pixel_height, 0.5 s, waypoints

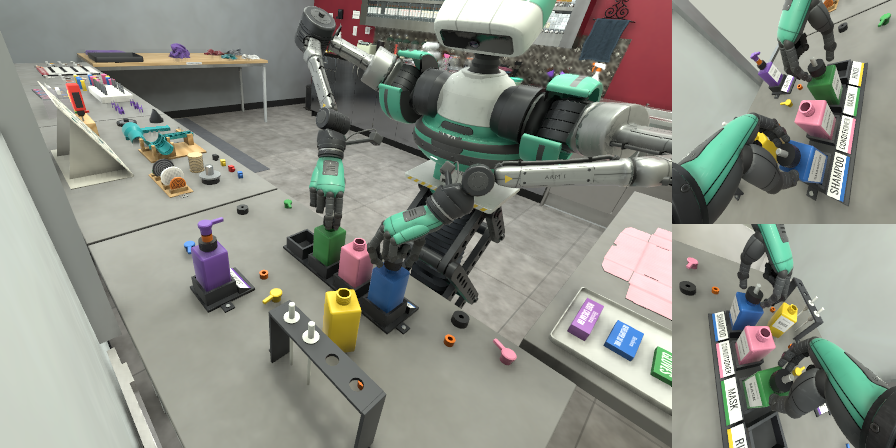R 25 404 668, 1 100 1, -2 1 -100, 43, tips 15 17 124, 24 76 126, 6 75 126, -10 41 65, -22 40 59. L 150 408 525, 0 100 0, 100 0 -4, 43, tips 15 -17 125, 24 -76 125, 6 -76 125, -10 -40 66, -22 -40 59. Base. Camera 561, 4 53 84, 100 -8 0

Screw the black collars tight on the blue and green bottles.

R331216159499431500501t500500500i500500500m500501500r500499501l501499501 L393258155500431500500t500500500i500499500m500499500r500500500l500500500 B500500500
